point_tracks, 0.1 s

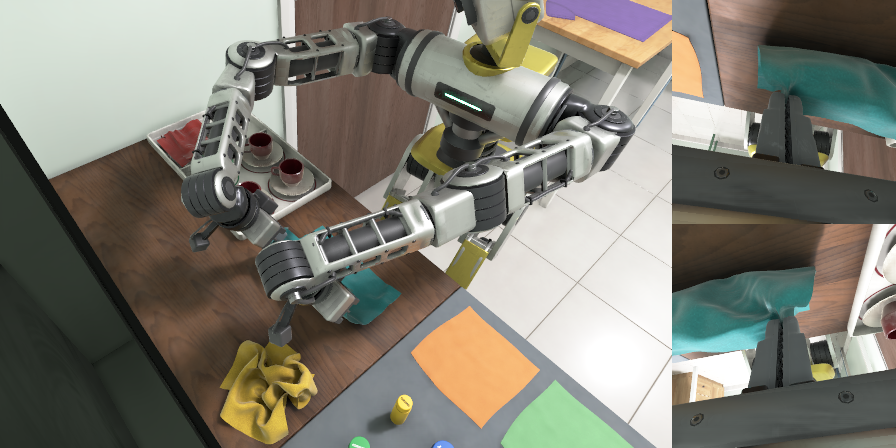R -107 17 815, 35 29 89, -67 -58 45, 2. L 8 118 738, 35 29 89, -68 -58 45, 2. Base. Camera 750, 5 -65 -76
0: (241.8, 211.9, 0.708)
1: (280.4, 236.0, 0.810)
2: (273.1, 228.8, 0.820)
10: (311.6, 281.6, 0.630)
11: (335.5, 289.7, 0.742)
12: (344.5, 298.4, 0.733)
base: (0.000, 0.000, 0.000)

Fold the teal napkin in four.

0: (248.5, 208.8, 0.714)
1: (284.8, 235.1, 0.815)
2: (276.6, 227.3, 0.826)
10: (318.5, 277.8, 0.637)
11: (338.9, 287.8, 0.750)
12: (348.8, 297.3, 0.739)
